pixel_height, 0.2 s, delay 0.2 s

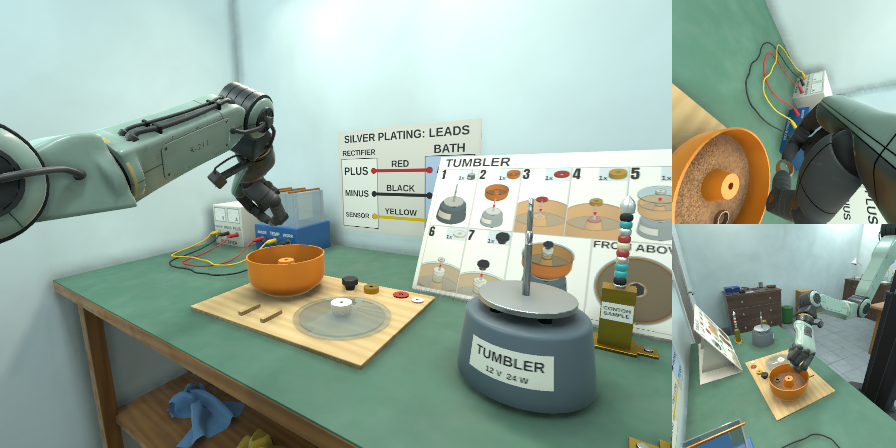R -132 127 737, 42 84 35, -64 0 76, 7, tips 22 37 129, 24 72 131, 8 54 75, -13 51 67. Camera 272, -1 18 98, 100 4 0

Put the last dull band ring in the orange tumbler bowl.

R284222141510448492493t500506497i500494498m500500500r500500500
